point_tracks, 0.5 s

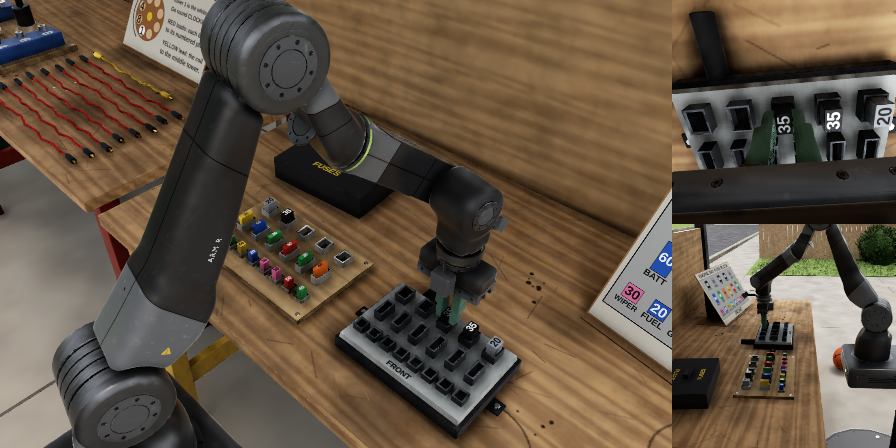R 182 142 960, 0 76 65, 71 45 -54, 15. Base. Camera 795, -1 -77 -64
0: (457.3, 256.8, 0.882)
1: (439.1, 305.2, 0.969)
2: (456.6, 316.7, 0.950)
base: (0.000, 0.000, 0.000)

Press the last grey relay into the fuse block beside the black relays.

0: (459.0, 248.7, 0.871)
1: (436.7, 296.0, 0.962)
2: (462.2, 312.4, 0.935)
